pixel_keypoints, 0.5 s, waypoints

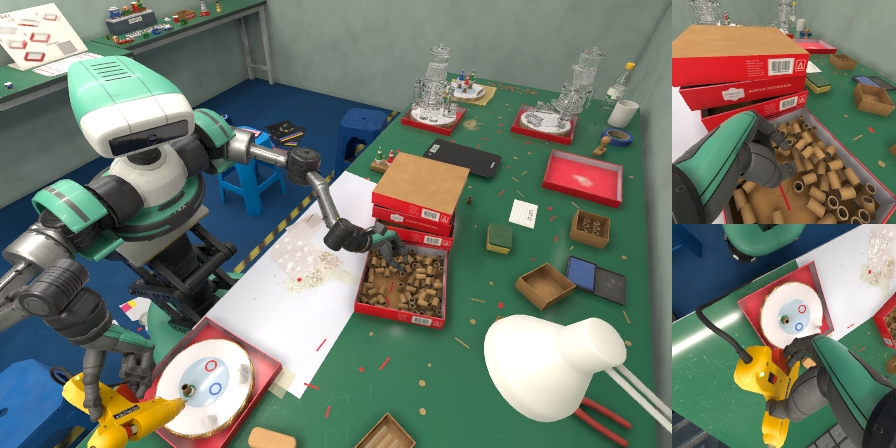R -354 285 566, 7 100 -6, 26 4 96, 61, tips 15 10 125, 24 89 125, 6 83 125, -10 43 56, -22 42 50. L 180 104 945, 58 75 30, -47 62 -63, 9, tips 15 -30 124, 16 -64 126, 6 -43 74, -10 -40 66, -21 -39 59. Base. Camera 809, -2 -72 -70

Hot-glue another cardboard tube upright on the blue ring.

R281648500263774513299747487t501514499i499487500m500495499r500500500l500500500 L541515519563567522566560516t500500500i500501499m500500500l500500500 B500500500
